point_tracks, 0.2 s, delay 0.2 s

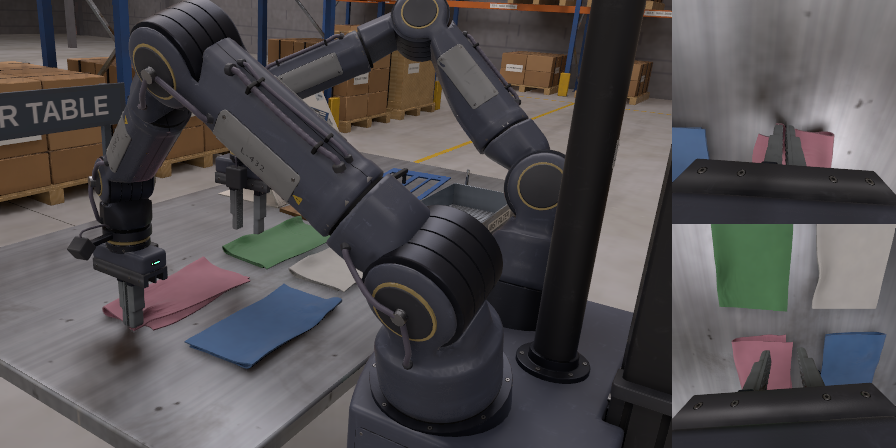R -159 0 1141, -5 94 33, 88 19 -43, 35. L -314 144 978, -5 94 33, -85 -22 49, 4. Base. Camera 491, 5 -94 -33
0: (247.2, 158.3, 1.102)
1: (234.8, 220.4, 1.153)
2: (259.9, 226.2, 1.130)
10: (127.5, 244.1, 0.938)
11: (126.8, 314.1, 0.984)
12: (137.4, 318.5, 0.972)
base: (0.000, 0.000, 0.000)

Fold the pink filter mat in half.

0: (247.2, 158.3, 1.102)
1: (234.7, 220.4, 1.153)
2: (259.8, 226.2, 1.130)
10: (127.8, 242.6, 0.938)
11: (127.7, 313.3, 0.982)
12: (136.6, 317.0, 0.972)
